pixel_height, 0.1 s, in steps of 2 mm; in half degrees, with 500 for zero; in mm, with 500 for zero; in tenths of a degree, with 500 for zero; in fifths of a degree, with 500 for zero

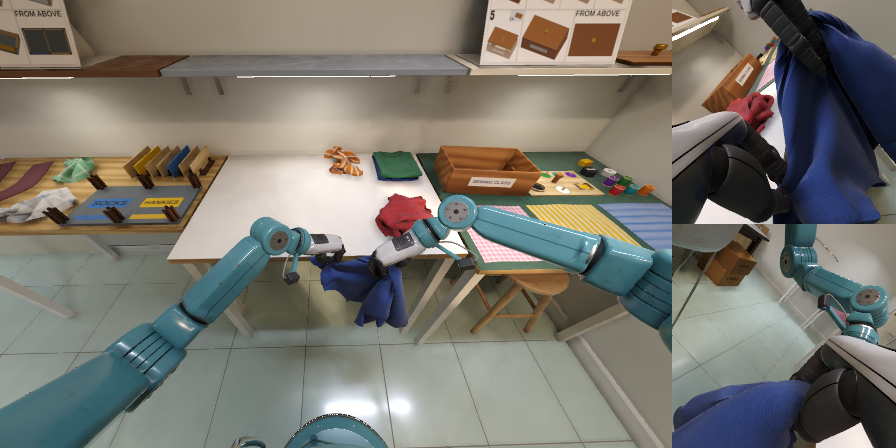R 107 477 285, -18 98 -3, -97 -18 -16, 0, tips -4 50 117, 19 33 118, 7 52 128. L -6 523 355, 15 99 8, -87 17 -46, 0, tips 2 -39 123, 20 -43 123, 7 -55 127. Base. Head -1 46. Camera 1339, 0 72 70, 100 0 0

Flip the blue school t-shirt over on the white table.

R381276431500500500500t521517493i499496497m498484491 L333262408500501499500t516469487i498516491m498514493 B500500500
